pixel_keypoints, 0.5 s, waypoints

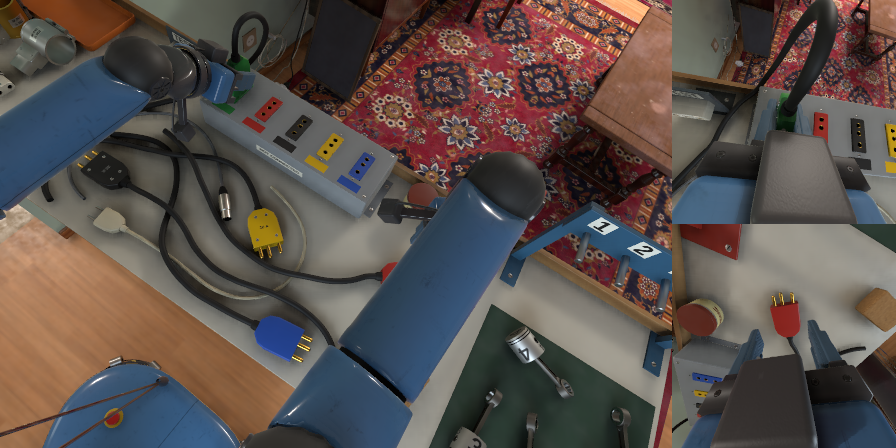R 132 58 571, -14 41 90, -1 91 -41, 65. L -168 -259 660, 33 -32 89, 84 53 -12, 22. Camera 1485, 13 -41 -90

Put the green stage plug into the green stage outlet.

R608528552577531542581608544 L356269481410278484397267482
